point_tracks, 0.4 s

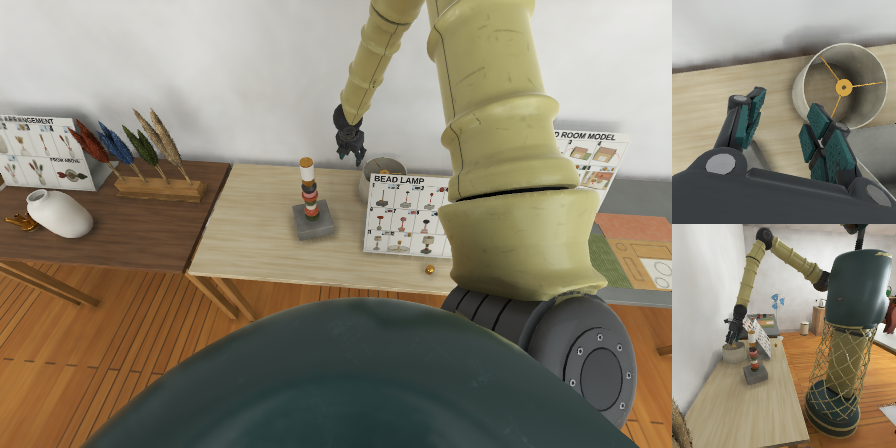R 59 -254 1021, 11 23 97, 88 44 -20, 55. Base. Head -30 55. Camera 918, 0 -57 -82
0: (349.1, 137.2, 0.905)
1: (342.0, 150.4, 1.028)
2: (360.0, 158.3, 1.013)
base: (0.000, 0.000, 0.000)
head: (-0.523, 0.958)

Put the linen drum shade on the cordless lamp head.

0: (361.0, 144.8, 0.966)
1: (352.4, 152.8, 1.090)
2: (370.0, 159.7, 1.080)
head: (-0.520, 0.957)
